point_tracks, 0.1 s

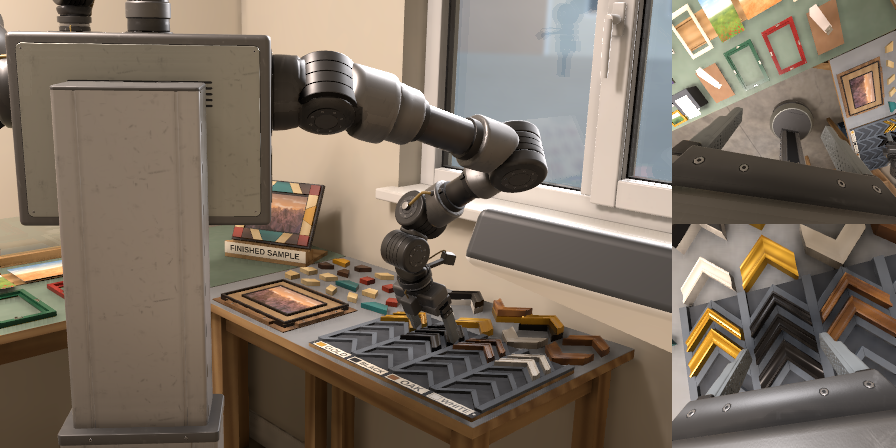R 204 218 1629, 34 79 51, 66 19 -73, 95. L -551 -288 1676, -2 97 23, 100 0 8, 110. Base. Camera 619, 2 -97 -23
0: (416.9, 284.2, 1.568)
1: (413.1, 319.9, 1.671)
2: (454.5, 335.6, 1.587)
10: (74.0, 30.7, 1.648)
11: (108.5, 88.8, 1.681)
12: (46.4, 88.1, 1.671)
base: (0.000, 0.000, 0.000)

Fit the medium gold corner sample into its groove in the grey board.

0: (419.8, 275.9, 1.565)
1: (415.8, 312.3, 1.667)
2: (457.5, 327.6, 1.584)
10: (73.9, 30.6, 1.648)
11: (108.4, 88.6, 1.681)
12: (46.3, 88.0, 1.671)
